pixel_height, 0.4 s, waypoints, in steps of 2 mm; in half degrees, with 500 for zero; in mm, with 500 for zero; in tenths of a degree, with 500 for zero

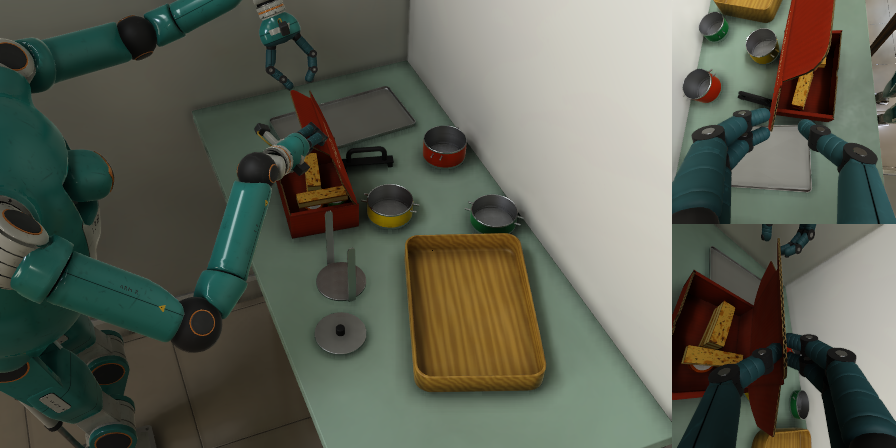R -72 1142 1357, 40 40 82, 56 -82 12, 0, tips 0 -9 145, 12 7 146, -12 5 146. L -111 1151 1583, 34 82 -45, -92 19 -34, 30, tips 0 24 145, 12 -23 146, -12 -23 147. Base. Camera 2151, -2 71 70, 100 2 0

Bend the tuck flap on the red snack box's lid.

R331131512495500534500t500515493i500485492m500489495 L298078500500500500501t500500500i500500500m500500500 B500500500
